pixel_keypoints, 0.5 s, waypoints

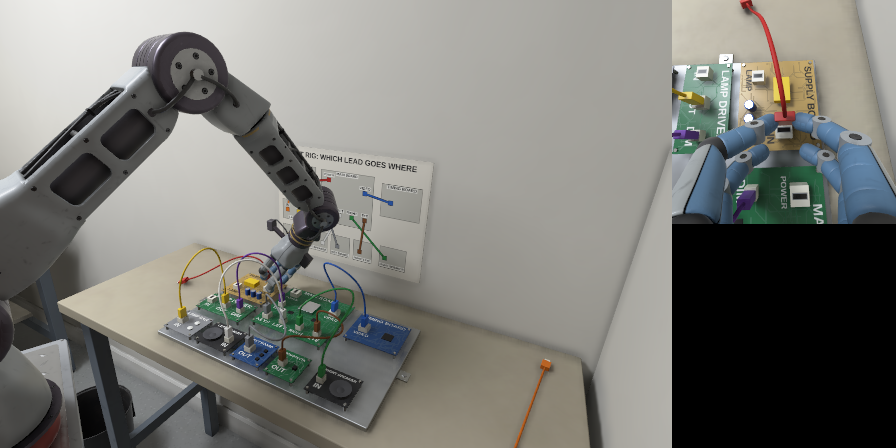R -159 138 956, -50 68 54, 49 -29 82, 13, tips 18 -13 145, 18 16 145, -18 24 146, -18 -24 147. Base. Camera 531, 3 -94 -35

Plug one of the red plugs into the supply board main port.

R457536500435587503440582493t500534478i500452464m500500500r500500499 B500500500
